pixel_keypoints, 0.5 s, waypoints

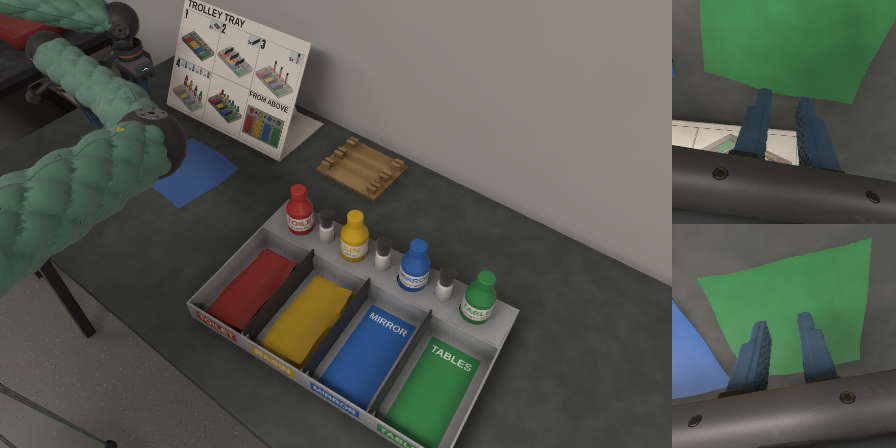R -603 -260 1338, 12 56 82, -74 -50 45, 24. L -508 -336 1408, 0 67 75, -74 -50 45, 22. Base. Camera 922, 0 -67 -75

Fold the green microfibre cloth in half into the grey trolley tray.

R247331549277389542264373549 L304289545309338546323353539 B500500500
